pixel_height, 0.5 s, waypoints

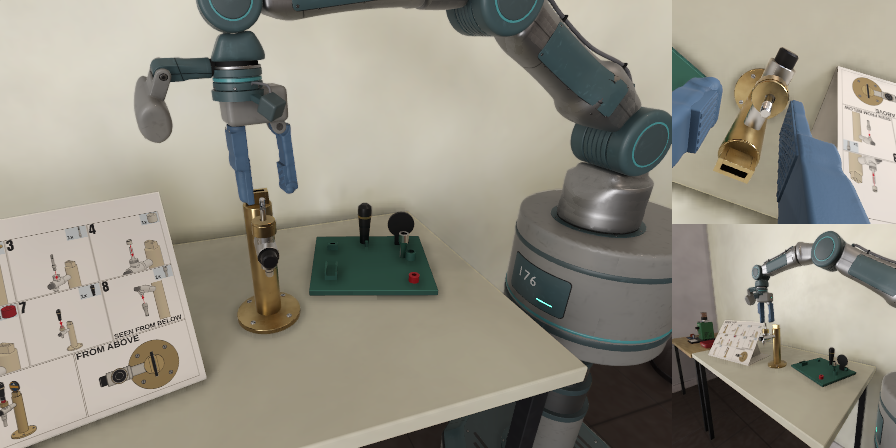R -127 211 548, 0 100 -1, -88 0 -47, 48. Base. Camera 497, -1 43 90, 100 2 0

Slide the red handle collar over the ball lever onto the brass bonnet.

R316190266500500500484 B500500500
